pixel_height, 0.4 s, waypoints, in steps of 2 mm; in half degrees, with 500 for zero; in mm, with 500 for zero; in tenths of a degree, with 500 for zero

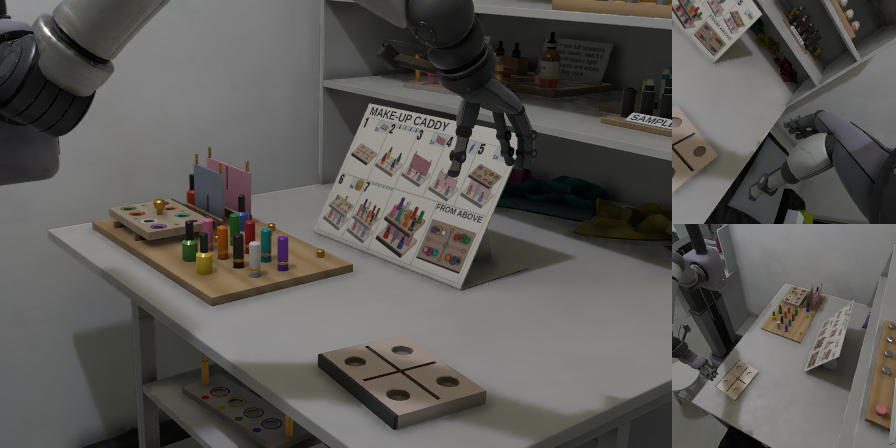R 180 231 997, 0 100 0, 80 0 60, 81, tips 13 -10 103, 18 89 104, 3 90 105, -11 90 102. Base. Camera 1327, 1 30 96, 100 -2 0

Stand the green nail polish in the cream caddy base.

R483170543
